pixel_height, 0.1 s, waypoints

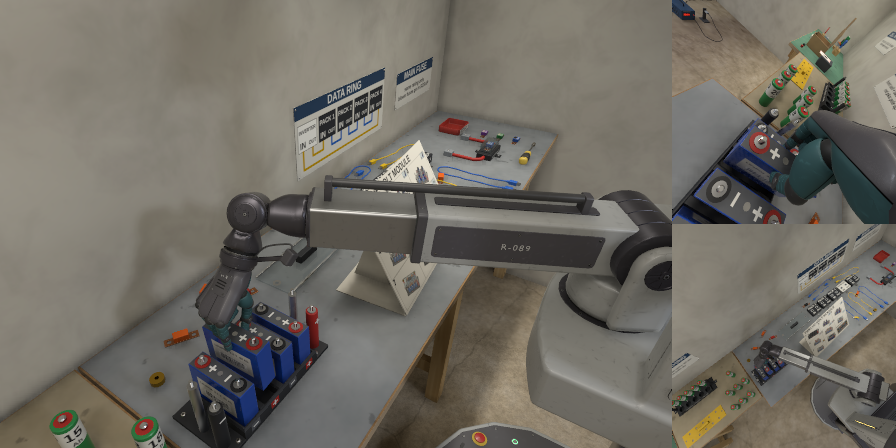R -181 604 548, 6 99 10, -54 11 -83, 10, tips 13 26 121, 15 70 123, 7 32 70, -8 29 64, -17 31 57. Base. Camera 762, 0 55 83, 100 0 0

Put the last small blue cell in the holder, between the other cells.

R236339149500500500490t506541478i510451477m500500500r500500499l501499501 B501499500
